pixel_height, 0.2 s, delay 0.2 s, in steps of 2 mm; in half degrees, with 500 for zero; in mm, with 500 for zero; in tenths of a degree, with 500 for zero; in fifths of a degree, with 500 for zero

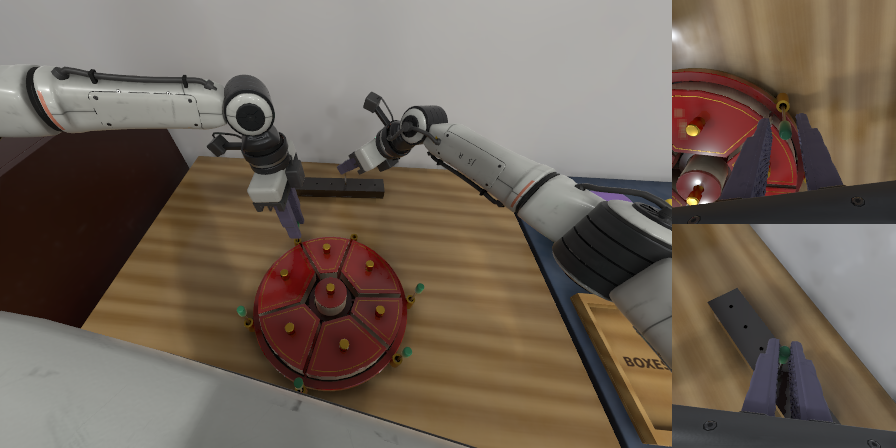R 24 427 529, -49 73 48, 70 0 71, 11. L -84 425 333, 12 99 -1, 9 0 100, 27. Base. Head 14 52. Camera 1273, 0 78 62, 100 0 0

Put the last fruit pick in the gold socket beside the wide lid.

R345157437500500500489 L285209448500500502500 B500500500
